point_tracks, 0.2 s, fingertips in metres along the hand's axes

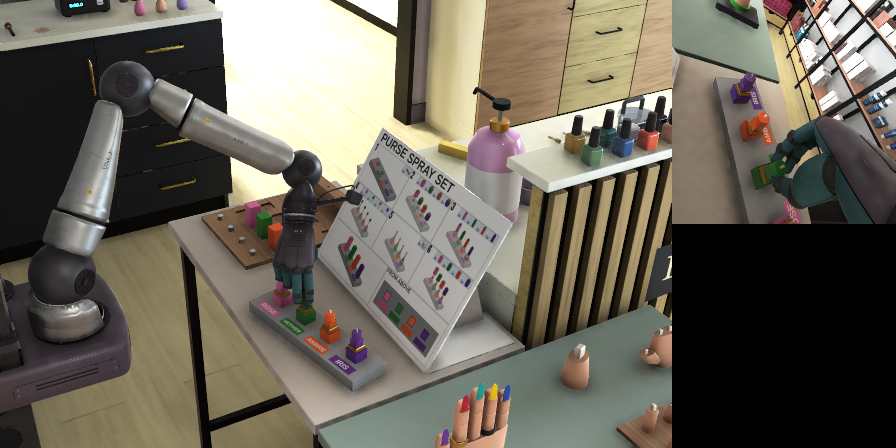R -59 135 1628, 0 86 51, -9 51 -86, 7, tips 12 36 123, 25 59 125, 6 56 124, -10 43 56, -22 42 51. Base. Camera 1033, 1 -86 -51
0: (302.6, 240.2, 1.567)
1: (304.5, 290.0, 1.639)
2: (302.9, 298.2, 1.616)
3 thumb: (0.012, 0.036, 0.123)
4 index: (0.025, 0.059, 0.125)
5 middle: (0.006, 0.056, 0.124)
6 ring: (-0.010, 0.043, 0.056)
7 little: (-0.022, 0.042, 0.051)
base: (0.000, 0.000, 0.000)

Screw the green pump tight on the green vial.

0: (302.8, 240.1, 1.566)
1: (304.5, 290.9, 1.636)
2: (303.2, 297.0, 1.619)
3 thumb: (0.023, 0.054, 0.116)
4 index: (0.021, 0.044, 0.119)
5 middle: (0.005, 0.052, 0.122)
6 ring: (-0.010, 0.042, 0.056)
7 little: (-0.021, 0.041, 0.052)
